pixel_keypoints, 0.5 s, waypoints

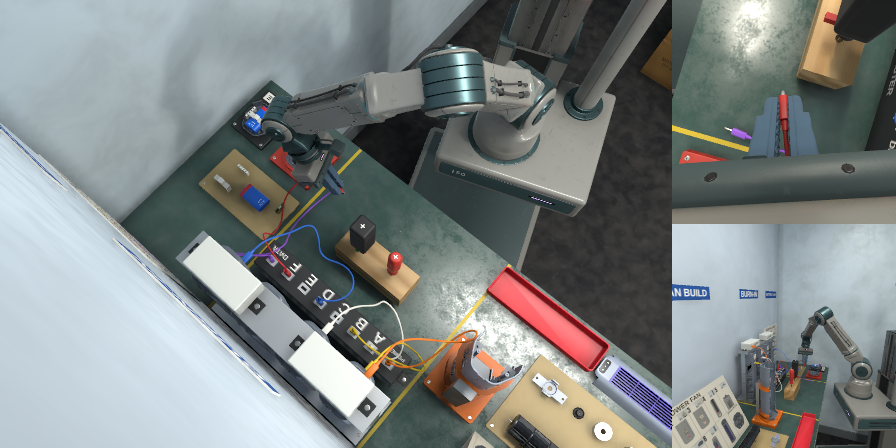R 1 -81 1290, 45 53 72, -35 84 -40, 7. Camera 1351, -5 -34 -94

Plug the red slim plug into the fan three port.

R482373429480437437474444436
